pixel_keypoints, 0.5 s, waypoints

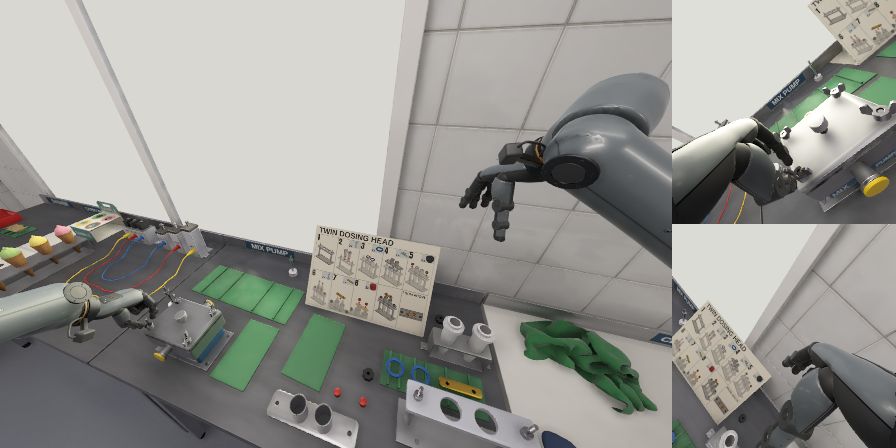R 293 -15 447, 0 84 55, 4 -55 83, 96, tips 17 -13 122, 29 106 123, 6 107 125, -18 107 121. L -540 268 632, -1 78 62, -31 59 -75, 5, tips 17 -32 124, 25 -61 124, 6 -45 69, -13 -41 61. Base. Camera 715, 0 -84 -55

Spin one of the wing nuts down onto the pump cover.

R670398499 L281597488301644483312628494t500500500i500500500m500501505r500501505 B500500500
